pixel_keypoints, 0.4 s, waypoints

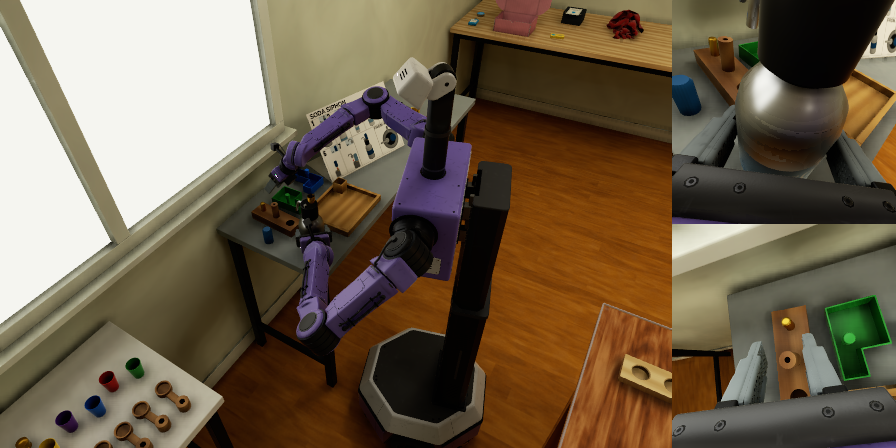R -230 -139 1764, -49 46 74, 56 -48 67, 40. L -83 27 1679, -14 -35 93, 98 -15 9, 89. Base. Camera 1253, -5 -73 -68

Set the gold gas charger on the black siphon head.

R442439540425469538433455537 L479530499490507499462513499 B500500500
